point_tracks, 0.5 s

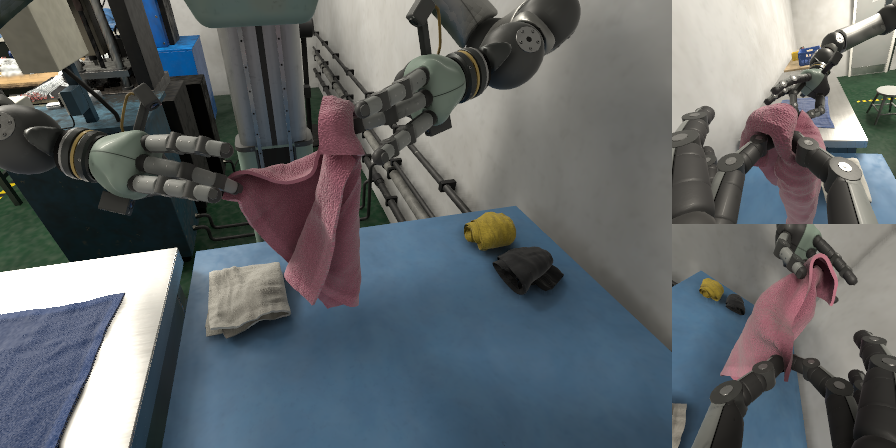R -129 -43 412, 97 22 9, 11 -11 -99, 0, tips 0 -8 146, 23 78 145, 0 10 147, -23 78 145. L 11 -114 392, -89 42 -19, -34 -34 88, 1, tips 0 11 146, 23 -78 145, 0 -8 148, -23 -83 143. Base. Camera 1378, -2 -78 -62
0: (124.5, 163.0, 0.402)
1: (228.6, 188.6, 0.422)
2: (225.3, 185.1, 0.402)
3: (0.000, -0.008, 0.146)
4: (0.023, 0.078, 0.145)
5: (0.000, 0.010, 0.147)
6: (-0.023, 0.078, 0.145)
10: (433.1, 86.9, 0.414)
11: (341.5, 122.3, 0.401)
12: (348.4, 123.9, 0.382)
13: (0.000, 0.011, 0.146)
14: (0.023, -0.078, 0.145)
15: (0.000, -0.008, 0.148)
16: (-0.023, -0.083, 0.143)
base: (0.000, 0.000, 0.000)

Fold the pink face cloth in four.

0: (119.9, 131.8, 0.394)
1: (216.7, 174.1, 0.395)
2: (212.6, 164.5, 0.377)
3: (0.000, 0.018, 0.130)
5: (0.000, -0.029, 0.123)
10: (432.1, 89.1, 0.422)
11: (345.5, 128.1, 0.404)
12: (352.4, 127.7, 0.386)
13: (0.000, -0.015, 0.131)
15: (0.000, 0.031, 0.122)
16: (-0.023, -0.088, 0.140)
